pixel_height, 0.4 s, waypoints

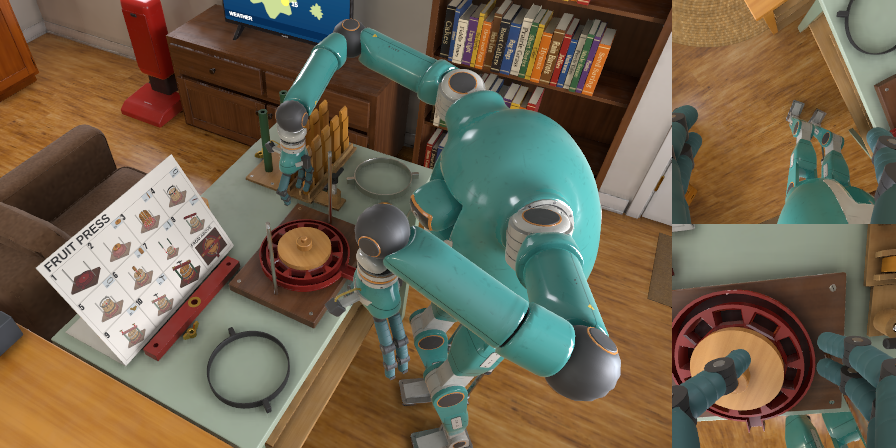R -104 973 1070, -2 100 0, 51 1 86, 52, tips 0 -35 145, 12 34 147, -12 34 147. L 60 761 506, -1 100 1, -47 -1 88, 126, tips 0 75 145, 12 -74 147, -12 -74 147. Base. Camera 1129, 0 71 70, 100 0 0

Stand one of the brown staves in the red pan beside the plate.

R293182163503430501501t500500500i500500500m500500500 L371330367
